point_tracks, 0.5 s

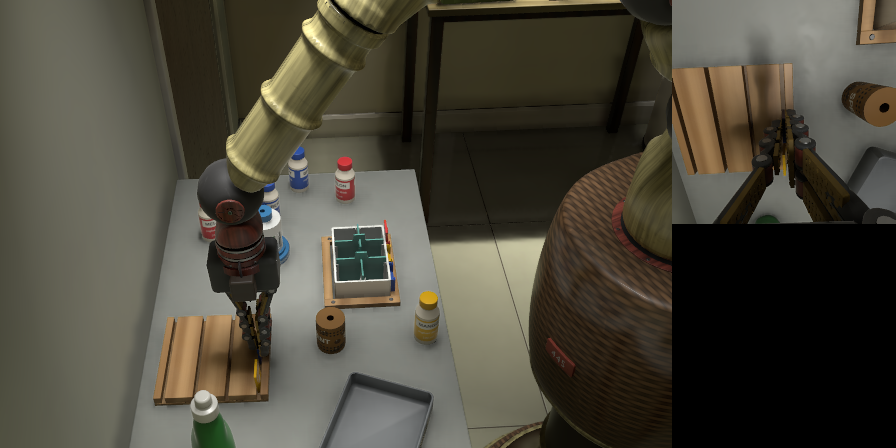R -115 168 1119, 5 75 66, 100 -6 -1, 3. Base. Camera 914, -2 -75 -66
0: (246.4, 279.5, 1.039)
1: (249.1, 337.0, 1.119)
2: (264.7, 336.0, 1.118)
base: (0.000, 0.000, 0.000)

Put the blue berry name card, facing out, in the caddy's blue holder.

0: (254.6, 238.0, 1.004)
1: (257.8, 300.3, 1.083)
2: (271.8, 299.5, 1.083)
